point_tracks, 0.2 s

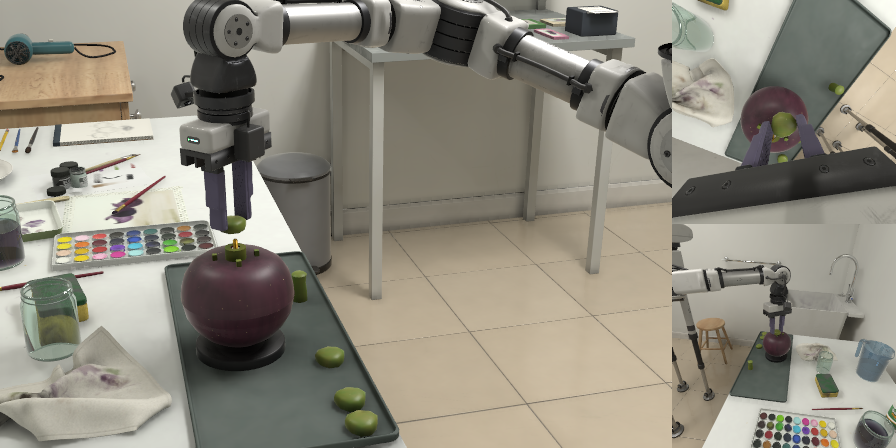R -127 -12 1118, 1 93 37, 56 -31 77, 34. Camera 568, -1 -93 -37
0: (224.5, 116.4, 1.074)
1: (215.1, 220.1, 1.097)
2: (244.2, 206.5, 1.139)

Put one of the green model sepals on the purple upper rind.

0: (224.3, 117.7, 1.074)
1: (216.4, 220.5, 1.099)
2: (242.0, 208.5, 1.136)
